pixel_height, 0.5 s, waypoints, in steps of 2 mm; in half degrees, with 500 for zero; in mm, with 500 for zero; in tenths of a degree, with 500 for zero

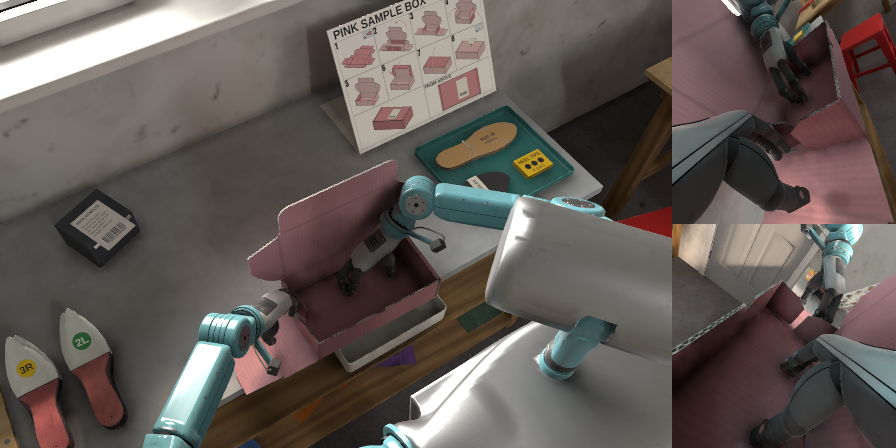R 66 1134 636, 1 100 -7, -91 -2 -42, 81, tips 16 -2 125, 21 95 127, 4 94 125. L -110 1117 527, 4 99 10, -46 11 -88, 50, tips 15 -14 125, 21 -79 125, 4 -79 125. Base. Camera 1931, 0 82 57, 100 0 0

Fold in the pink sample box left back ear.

R369282394499500500483t500512501i500499500m499499501 L298303405509514520499t501501500i500500500m500500500 B500500500
